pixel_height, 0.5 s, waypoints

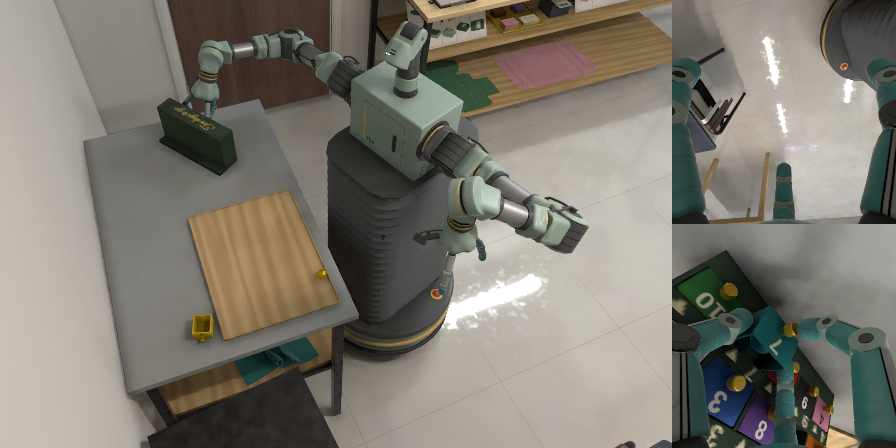R -464 1414 1572, -26 90 -35, 96 21 -17, 48, tips 0 -39 147, 19 11 144, -29 18 147. L 279 1157 798, 0 100 0, -67 0 75, 142, tips 0 82 147, 71 -41 147, -71 -41 147. Base. Camera 1467, 1 79 62, 100 -1 0

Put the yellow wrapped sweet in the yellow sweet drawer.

R207114054507481497520t500497500i517510502m492503500 L449261310500500500500 B500500500
